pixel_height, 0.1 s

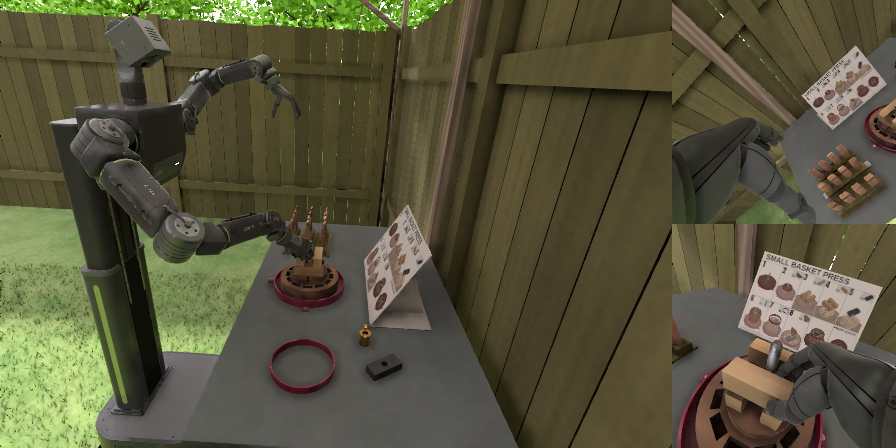R -88 577 1059, 2 90 43, 100 0 -3, 23, tips 13 19 105, 20 55 106, 5 56 106, -9 36 47, -18 35 43. L -191 155 1428, 0 100 0, -100 0 3, 81, tips 13 10 103, 18 -89 104, 3 -90 105, -11 -90 102, -24 -88 86. Base. Camera 715, 2 39 92, 100 -5 0

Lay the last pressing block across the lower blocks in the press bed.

R301256134500500500485t501514497i499493498m500494498r500500500l500500500 L284115560500500500500 B500500500
